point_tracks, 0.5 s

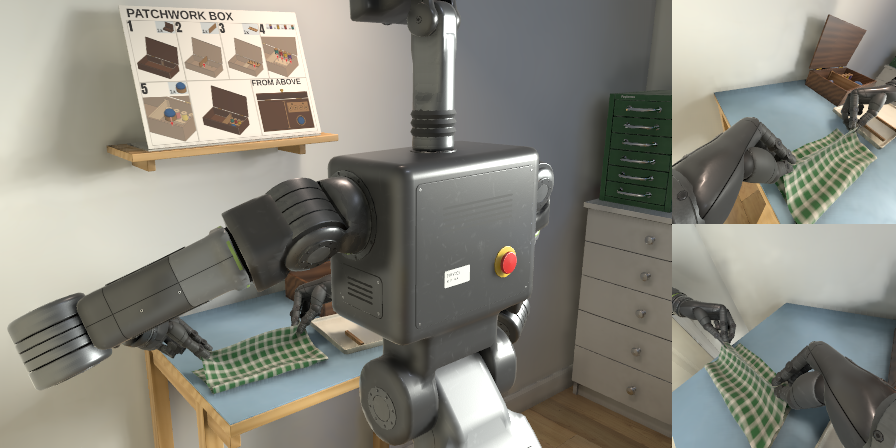R -83 222 1300, -36 84 -42, -82 -7 56, 0, tips 14 40 125, 25 48 125, 5 48 126, -10 43 56, -22 42 51. L -264 253 1196, 73 60 33, 26 20 -94, 0, tips 12 -40 125, 23 -46 124, 2 -48 126, -10 -43 56, -22 -42 51. Base. Camera 604, -2 -97 -26
0: (317.4, 277.1, 1.350)
1: (300.7, 326.1, 1.294)
2: (293.4, 324.5, 1.305)
3: (0.014, 0.040, 0.125)
4: (0.025, 0.048, 0.125)
5: (0.005, 0.048, 0.126)
6: (-0.010, 0.043, 0.056)
7: (-0.022, 0.042, 0.051)
10: (153.3, 316.6, 1.157)
11: (203.4, 351.4, 1.187)
12: (202.9, 347.4, 1.206)
13: (0.012, -0.040, 0.125)
14: (0.023, -0.046, 0.124)
15: (0.002, -0.048, 0.126)
16: (-0.010, -0.043, 0.056)
17: (-0.022, -0.042, 0.051)
base: (0.000, 0.000, 0.000)

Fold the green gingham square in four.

0: (326.1, 268.2, 1.311)
1: (305.6, 318.8, 1.267)
2: (298.1, 315.9, 1.278)
3: (0.017, 0.059, 0.118)
4: (0.021, 0.040, 0.122)
5: (0.005, 0.038, 0.121)
7: (-0.022, 0.042, 0.050)
10: (157.8, 307.6, 1.119)
11: (206.9, 344.2, 1.160)
12: (206.3, 339.0, 1.178)
13: (0.017, -0.061, 0.117)
14: (0.021, -0.039, 0.121)
15: (0.005, -0.039, 0.120)
16: (-0.010, -0.042, 0.057)
17: (-0.021, -0.042, 0.051)
